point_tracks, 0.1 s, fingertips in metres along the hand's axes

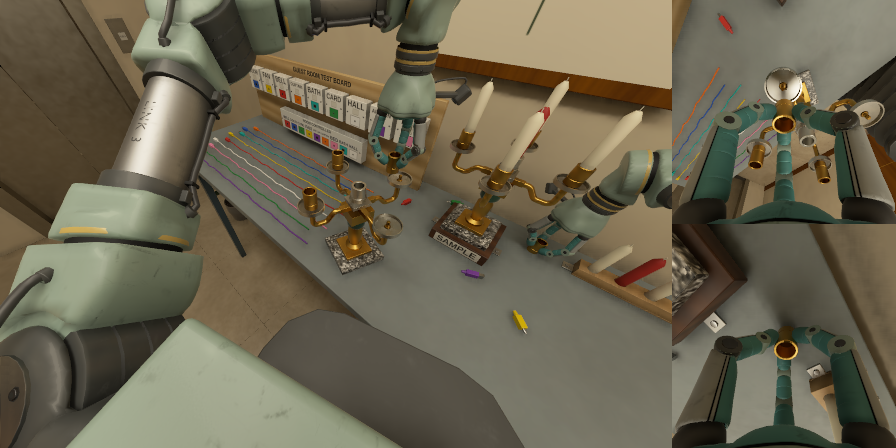R 532 51 588, -10 60 79, 94 32 -13, 21, tips 0 -15 146, 17 9 146, -17 10 146. L 119 -135 453, 0 68 74, 50 63 -59, 21, tips 0 19 146, 16 -9 146, -16 -9 147. Base. Camera 498, 0 -68 -73
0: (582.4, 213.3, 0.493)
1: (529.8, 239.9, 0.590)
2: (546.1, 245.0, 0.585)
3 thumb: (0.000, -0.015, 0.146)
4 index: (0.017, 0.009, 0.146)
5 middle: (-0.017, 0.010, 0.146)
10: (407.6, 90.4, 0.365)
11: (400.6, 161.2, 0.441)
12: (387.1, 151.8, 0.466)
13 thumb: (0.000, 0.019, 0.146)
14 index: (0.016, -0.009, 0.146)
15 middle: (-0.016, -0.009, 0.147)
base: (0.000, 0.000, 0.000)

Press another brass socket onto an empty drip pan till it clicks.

0: (587.8, 211.1, 0.483)
1: (536.4, 239.4, 0.579)
2: (546.8, 242.7, 0.576)
3 thumb: (0.000, -0.001, 0.139)
4 index: (-0.001, 0.000, 0.136)
5 middle: (0.001, -0.001, 0.136)
10: (407.6, 90.2, 0.365)
11: (398.1, 159.3, 0.445)
12: (389.5, 153.3, 0.461)
13 thumb: (0.000, 0.011, 0.142)
14 index: (0.005, -0.004, 0.141)
15 middle: (-0.006, -0.004, 0.142)
